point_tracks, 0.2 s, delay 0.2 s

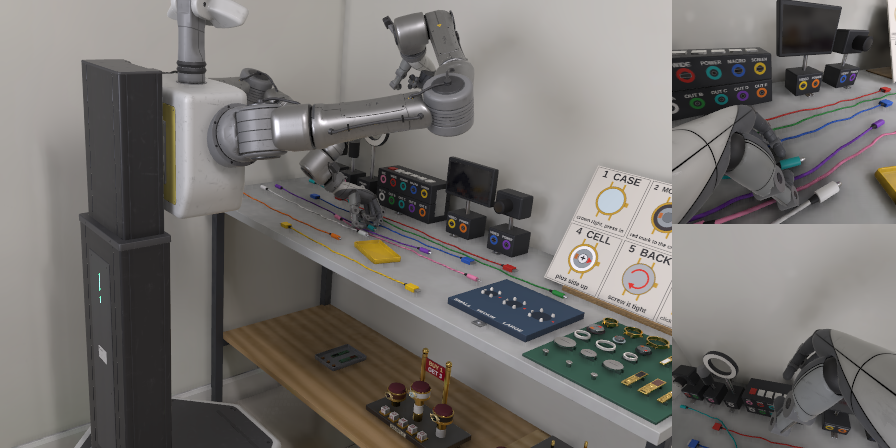R 181 -363 1935, -38 60 71, 82 -13 55, 14, tips 16 30 122, 18 72 123, 7 47 80, -11 44 71. L 94 10 2022, 24 95 -22, -87 11 -48, 10, tips 17 -32 121, 18 -70 123, 7 -47 80, -11 -43 71. Base. Camera 655, 6 -95 -32
0: (423.7, 52.7, 1.850)
1: (397.9, 87.2, 1.925)
2: (407.7, 86.9, 1.944)
3: (0.016, 0.030, 0.122)
4: (0.018, 0.072, 0.123)
5: (0.007, 0.047, 0.080)
6: (-0.011, 0.044, 0.071)
10: (358.2, 186.2, 2.048)
11: (364.2, 227.0, 2.014)
12: (373.4, 225.8, 2.029)
13: (0.017, -0.032, 0.121)
14: (0.018, -0.070, 0.123)
15: (0.007, -0.047, 0.080)
16: (-0.011, -0.043, 0.071)
base: (0.000, 0.000, 0.000)

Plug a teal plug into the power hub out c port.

0: (424.0, 52.9, 1.850)
1: (398.1, 87.4, 1.926)
2: (407.8, 87.0, 1.944)
3: (0.017, 0.029, 0.122)
10: (358.3, 186.9, 2.048)
11: (364.4, 227.8, 2.015)
12: (373.5, 226.5, 2.030)
13: (0.017, -0.031, 0.122)
